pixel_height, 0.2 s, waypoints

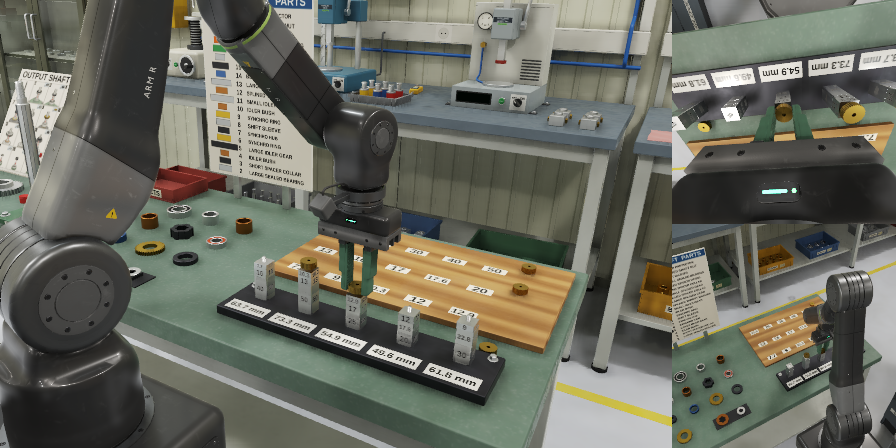R 40 392 761, 0 100 0, -85 0 53, 23. Base. Camera 468, 1 37 93, 100 -2 0

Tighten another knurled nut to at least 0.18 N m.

R357282075500500500515 B500500500
